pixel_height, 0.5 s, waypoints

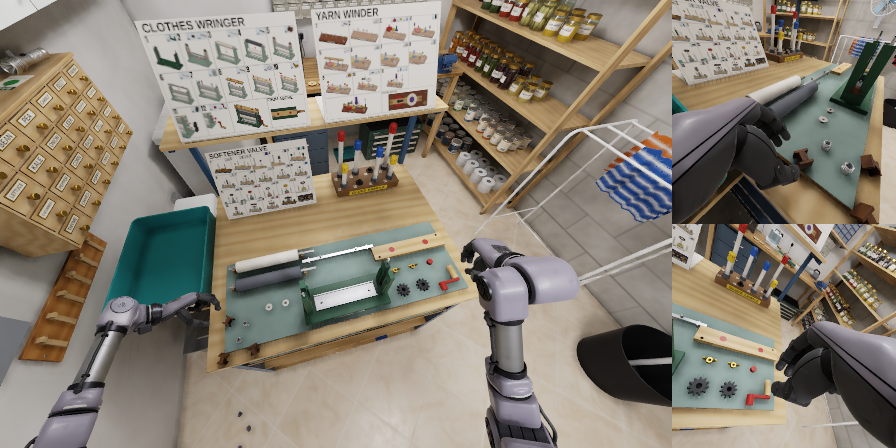R 357 560 257, 2 100 5, 14 -5 99, 16, tips 15 31 124, 22 63 125, 5 62 125, -11 40 66, -27 38 59. L -414 782 177, 61 76 -24, -37 0 -93, 38, tips 15 -21 124, 23 -74 125, 5 -73 126, -11 -40 66, -27 -37 59. Base. Head 0 55. Camera 852, 0 82 57, 100 0 0

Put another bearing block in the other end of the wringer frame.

R467264291t500500500i500500500m500501501r500500500l500500500 L220317056500497500499t500500500i500500500r500500500l500500500 B500500500
